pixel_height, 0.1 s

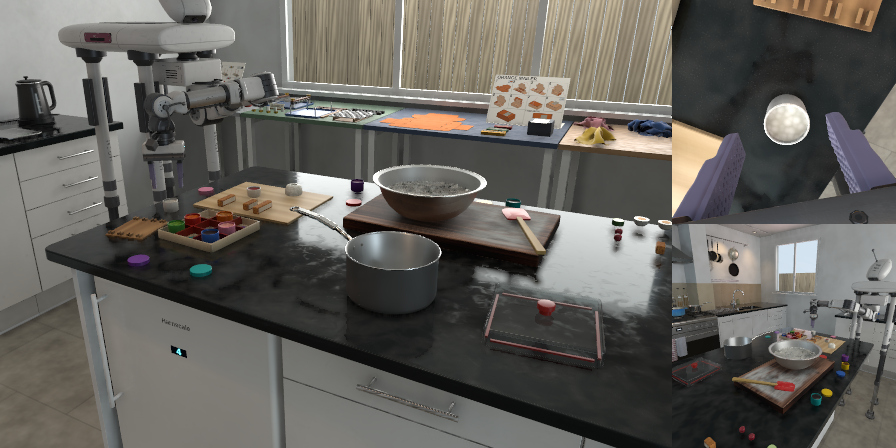R -488 469 1555, 0 100 0, -99 -1 -16, 62. Base. Camera 557, 0 36 93, 100 0 0

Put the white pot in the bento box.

R167186075 B500500500
